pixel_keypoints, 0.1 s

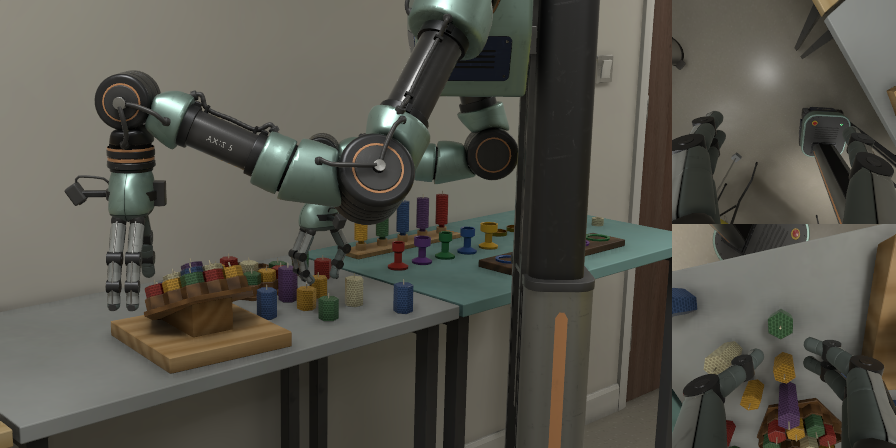R -29 95 1964, -1 98 22, -84 11 -53, 43, tips 0 -31 146, 12 30 146, -12 29 146. L -257 75 1308, 0 98 22, 3 -22 98, 126, tips 0 75 145, 12 -74 147, -12 -74 147. Base. Camera 608, 1 -98 -22

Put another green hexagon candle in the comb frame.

R492493493507581493476588492t500500500i500501501m500500500 L297449500313563500288609500 B500500500
